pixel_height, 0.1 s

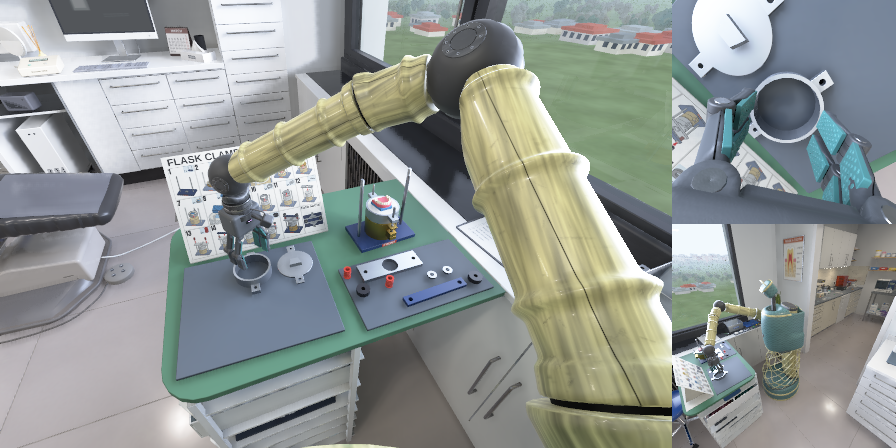R -223 567 559, 0 100 0, -59 0 -81, 68. Base. Head -5 40. Camera 656, 0 64 76, 100 0 0

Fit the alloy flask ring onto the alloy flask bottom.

R248252087500500500500 B500500500 E499500
